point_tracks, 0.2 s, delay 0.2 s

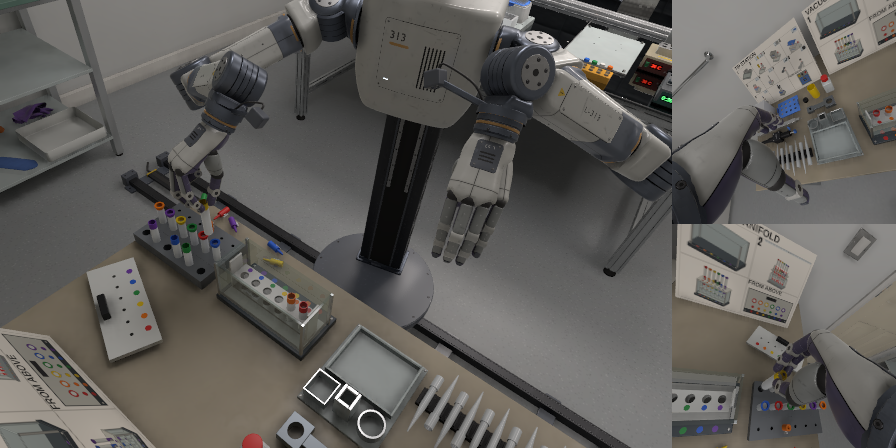R -236 -40 818, 1 80 60, -84 33 -44, 7, tips 15 35 124, 24 56 125, 6 58 125, -10 43 55, -22 41 51. L 168 1 675, -9 70 71, 37 -63 68, 96, tips 15 12 123, 21 -106 124, 4 -106 125, -13 -107 122, -28 -104 102. Camera 1593, 9 -70 -71
0: (189.1, 139.3, 0.747)
1: (209.7, 198.3, 0.824)
2: (195.0, 203.1, 0.812)
3: (0.015, 0.035, 0.124)
4: (0.024, 0.056, 0.125)
5: (0.006, 0.058, 0.125)
6: (-0.010, 0.043, 0.055)
7: (-0.022, 0.041, 0.051)
10: (474.1, 157.8, 0.591)
11: (456.8, 199.7, 0.715)
12: (440.7, 250.0, 0.636)
13: (0.015, 0.012, 0.123)
14: (0.021, -0.106, 0.124)
15: (0.004, -0.106, 0.125)
16: (-0.013, -0.107, 0.122)
17: (-0.028, -0.104, 0.102)

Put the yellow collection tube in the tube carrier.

0: (240.0, 168.3, 0.727)
1: (253.3, 227.5, 0.802)
2: (242.2, 230.6, 0.794)
3: (0.016, 0.046, 0.121)
4: (0.023, 0.050, 0.123)
5: (0.006, 0.052, 0.123)
6: (-0.010, 0.043, 0.056)
7: (-0.021, 0.041, 0.052)
10: (474.3, 157.7, 0.591)
11: (456.9, 199.7, 0.715)
12: (440.8, 249.9, 0.636)
